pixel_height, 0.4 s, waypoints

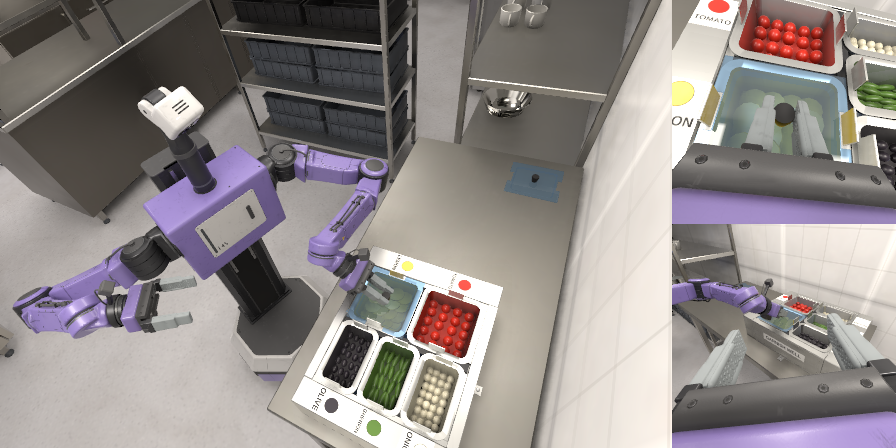R -431 691 395, 97 16 20, 23 -19 -96, 94. L -5 923 492, 72 59 -37, -46 0 -89, 24. Base. Camera 1072, -12 77 63, 99 15 0

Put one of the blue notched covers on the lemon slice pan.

R187298380 L384295147500500500524 B500500500
